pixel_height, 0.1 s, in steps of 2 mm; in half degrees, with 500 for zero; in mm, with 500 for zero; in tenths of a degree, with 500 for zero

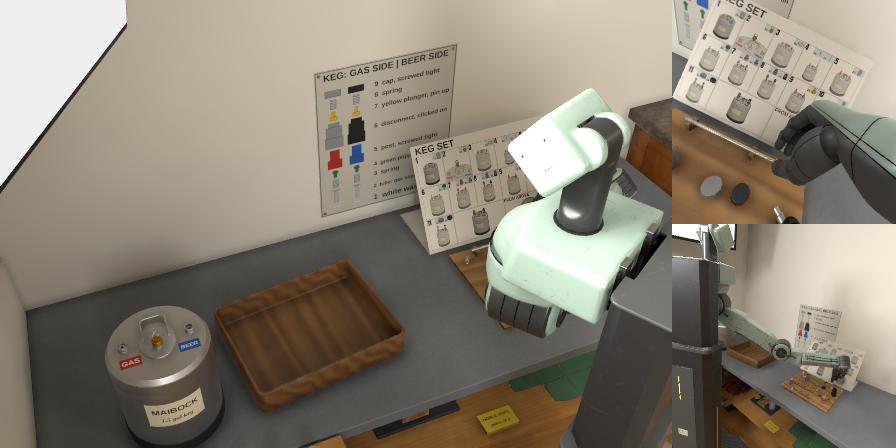R 533 1276 1534, -28 96 4, -36 -14 92, 16, tips 20 38 149, 31 74 150, 8 74 150, -13 48 79. Base. Camera 2115, -2 64 77, 100 3 0

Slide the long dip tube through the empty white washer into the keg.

R542221417500500500501t500500500i500500500m500500499r500500500 B500500500
